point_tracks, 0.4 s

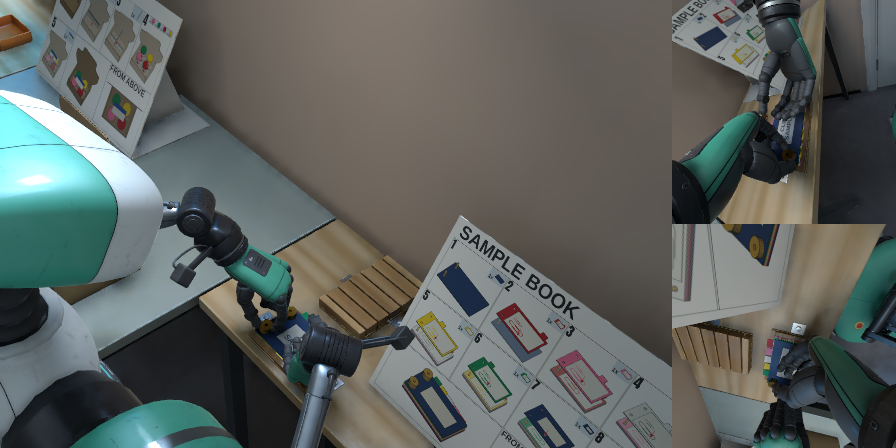R -34 162 1205, -24 -44 87, 3 89 46, 17, tips 15 31 125, 21 63 125, 4 64 126, -12 63 121, -28 65 110. L -109 156 1244, -3 73 68, -96 -20 18, 7, tips 15 -31 125, 15 -61 126, 7 -45 62, -11 -42 56, -22 -42 51. Base. Camera 1000, 4 -73 -68
0: (331.1, 377.6, 1.101)
1: (312.3, 319.4, 1.197)
2: (313.4, 339.4, 1.214)
3: (0.015, 0.031, 0.125)
4: (0.021, 0.063, 0.125)
5: (0.004, 0.064, 0.126)
6: (-0.012, 0.063, 0.121)
7: (-0.028, 0.065, 0.110)
10: (262.7, 269.0, 1.163)
11: (257.5, 320.2, 1.246)
12: (273.5, 323.9, 1.242)
13: (0.015, -0.031, 0.125)
14: (0.015, -0.061, 0.126)
15: (0.007, -0.045, 0.062)
16: (-0.011, -0.042, 0.056)
17: (-0.022, -0.042, 0.051)
base: (0.000, 0.000, 0.000)

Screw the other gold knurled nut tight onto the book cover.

0: (330.9, 378.8, 1.103)
1: (312.3, 319.8, 1.198)
2: (313.4, 340.4, 1.216)
5: (0.004, 0.065, 0.126)
10: (263.4, 269.5, 1.163)
11: (256.3, 325.1, 1.239)
12: (274.8, 319.3, 1.249)
13: (0.015, -0.028, 0.125)
14: (0.015, -0.064, 0.126)
15: (0.006, -0.044, 0.063)
16: (-0.011, -0.043, 0.056)
